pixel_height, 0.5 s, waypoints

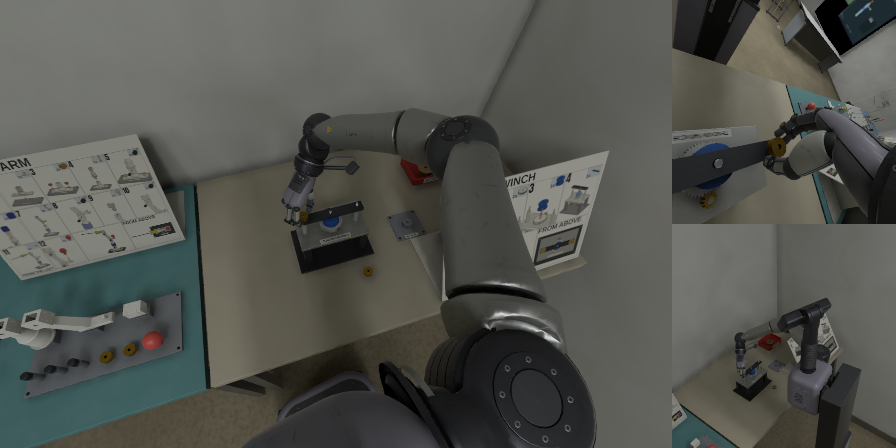R -78 574 390, 0 100 2, -57 2 -82, 27, tips 13 19 104, 21 60 105, 5 59 105, -8 36 47. Base. Head -24 57. Camera 743, 0 84 54, 100 0 0

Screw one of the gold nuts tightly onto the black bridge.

R302214169500364498511t500495500i499505500m500506500r500498508 B500500500 E500499
